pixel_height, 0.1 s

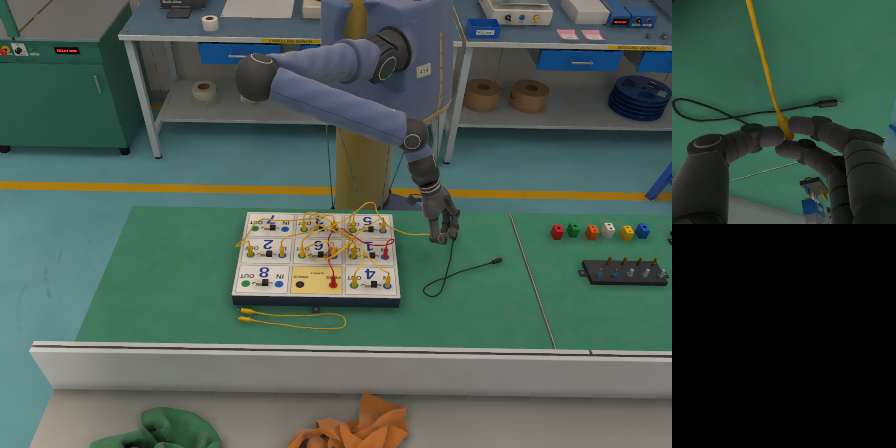R 350 1120 1145, 39 91 -12, 48 -10 87, 0, tips 0 -11 158, 15 13 160, -15 1 157. Base. Camera 1194, 1 68 73, 100 -2 0

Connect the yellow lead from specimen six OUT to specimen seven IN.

R441230094496496505500t500513491i500484492m500495497 B500500500
